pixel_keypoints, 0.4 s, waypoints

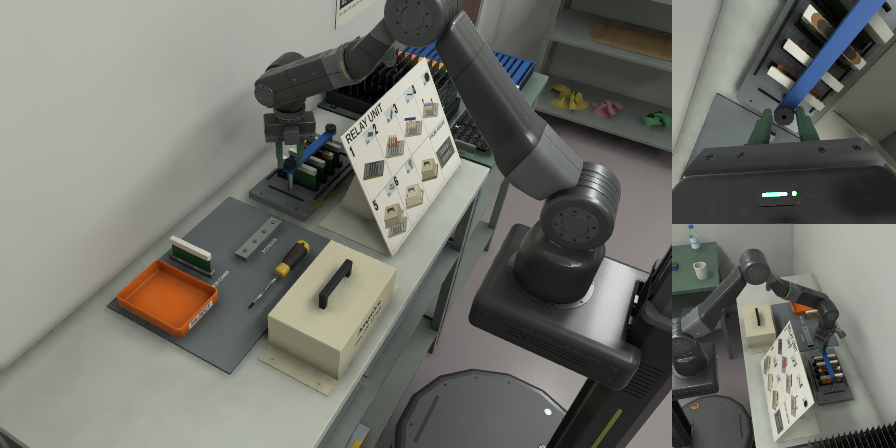R -107 -145 1371, -4 74 68, 98 -9 16, 34. Base. Camera 934, 5 -74 -68

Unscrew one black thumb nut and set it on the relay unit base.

R453340500449406502458406498 B500500500
